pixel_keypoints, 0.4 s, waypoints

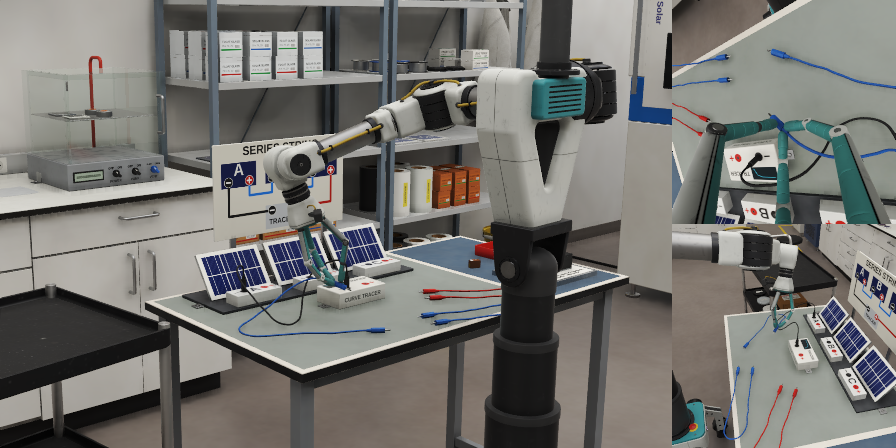R -8 128 2182, 37 90 24, -93 33 18, 10, tips 0 -18 199, 7 2 198, -8 3 199. Base. Camera 687, 1 -98 -22

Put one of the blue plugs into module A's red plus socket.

R473486517473560521463557521t500500500i486499496m514498495 B500500500
